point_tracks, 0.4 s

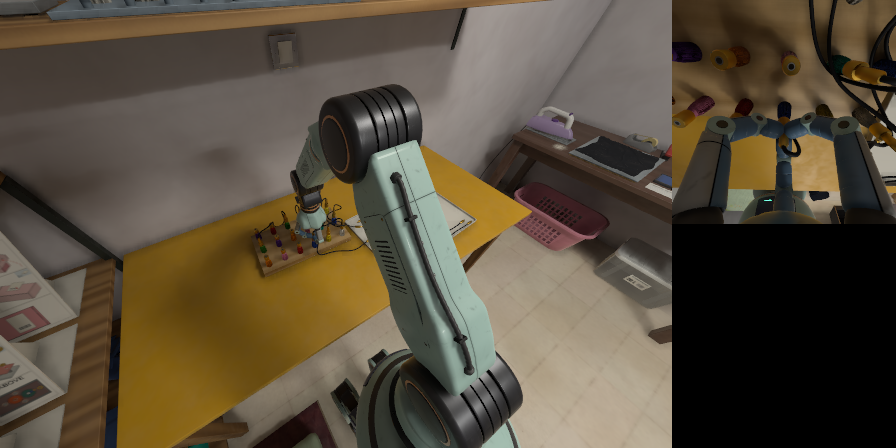R -80 48 799, 0 67 75, 100 -3 3, 3, tips 0 -9 130, 8 4 130, -9 5 130. Base. Head -34 49. Camera 713, 0 -66 -75
0: (309.9, 213.0, 0.710)
1: (309.5, 236.6, 0.799)
2: (315.9, 236.4, 0.800)
3: (0.000, -0.009, 0.130)
4: (0.008, 0.004, 0.130)
5: (-0.009, 0.005, 0.130)
base: (0.000, 0.000, 0.000)
head: (-0.594, 0.852)

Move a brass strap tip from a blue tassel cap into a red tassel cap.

0: (308.4, 212.8, 0.710)
1: (308.6, 236.5, 0.800)
2: (315.6, 236.1, 0.800)
3: (0.000, 0.006, 0.119)
4: (-0.012, -0.007, 0.111)
5: (0.012, -0.007, 0.111)
head: (-0.593, 0.851)
